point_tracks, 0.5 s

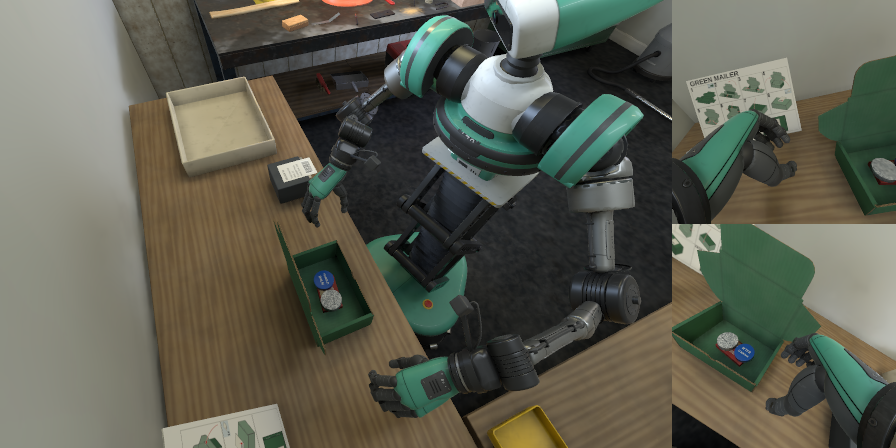R -16 -23 860, 11 72 68, -87 41 -29, 68, tips 15 5 125, 21 88 125, 4 88 125, -12 88 122, -27 90 109. L 92 274 612, -40 24 88, 82 -34 46, 30, tips 15 -24 124, 21 -69 126, 4 -70 126, -12 -70 121, -27 -72 109. Base. Camera 867, 3 -56 -83
0: (322.5, 176.8, 0.778)
1: (343.3, 207.6, 0.873)
2: (314.1, 221.1, 0.847)
3: (0.015, 0.005, 0.125)
4: (0.021, 0.088, 0.125)
5: (0.004, 0.088, 0.125)
6: (-0.012, 0.088, 0.122)
7: (-0.027, 0.090, 0.109)
10: (425.9, 381.7, 0.506)
11: (394.2, 362.6, 0.623)
12: (374.2, 377.3, 0.600)
13: (0.015, -0.024, 0.124)
14: (0.021, -0.069, 0.126)
15: (0.004, -0.070, 0.126)
16: (-0.012, -0.070, 0.121)
17: (-0.027, -0.072, 0.109)
base: (0.000, 0.000, 0.000)

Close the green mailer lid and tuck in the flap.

0: (322.9, 177.3, 0.777)
1: (343.6, 208.0, 0.872)
2: (314.3, 221.5, 0.847)
6: (-0.012, 0.089, 0.122)
10: (426.5, 382.8, 0.505)
11: (394.6, 363.4, 0.623)
12: (374.6, 378.1, 0.600)
13: (0.015, -0.025, 0.125)
16: (-0.013, -0.070, 0.121)
17: (-0.027, -0.073, 0.109)
base: (0.008, 0.109, -0.204)
